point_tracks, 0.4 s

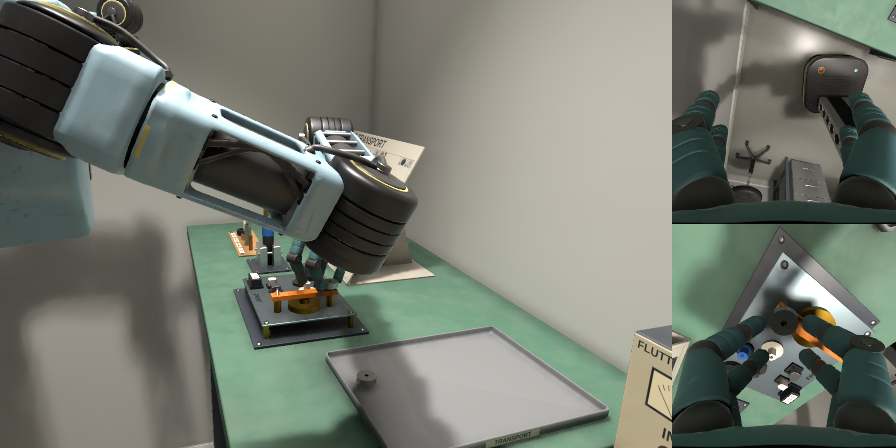R -25 84 835, -6 96 28, -57 19 -80, 31, tips 18 -24 131, 19 24 131, -19 23 131, -19 -23 131. L -407 -177 1021, -2 97 26, 58 22 -78, 112, tips 19 66 131, 19 -66 131, -19 -66 131, -19 66 131. Base. Camera 373, 2 -97 -26
0: (323.4, 203.1, 0.802)
1: (328.7, 270.8, 0.855)
2: (309.8, 279.5, 0.814)
3: (0.018, -0.024, 0.131)
4: (0.019, 0.024, 0.131)
5: (-0.019, 0.023, 0.131)
6: (-0.019, -0.023, 0.131)
10: (124.2, 70.4, 0.990)
11: (138.8, 136.5, 0.969)
12: (120.8, 130.9, 1.073)
13: (0.019, 0.066, 0.131)
14: (0.019, -0.066, 0.131)
15: (-0.019, -0.066, 0.131)
16: (-0.019, 0.066, 0.131)
base: (0.000, 0.000, 0.000)

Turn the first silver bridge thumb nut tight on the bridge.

0: (321.9, 204.5, 0.790)
1: (311.6, 273.8, 0.840)
2: (324.9, 284.3, 0.794)
10: (124.2, 70.3, 0.990)
11: (138.8, 136.5, 0.969)
12: (120.8, 130.8, 1.073)
